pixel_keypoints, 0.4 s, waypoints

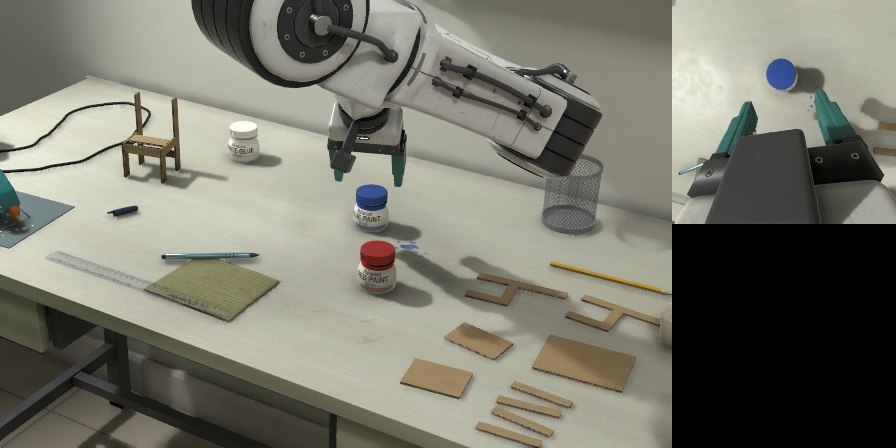R 47 -74 1587, 7 56 82, 98 10 -15, 74. Camera 783, 2 -89 -47

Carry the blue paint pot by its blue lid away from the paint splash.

R528339512499414511564422511
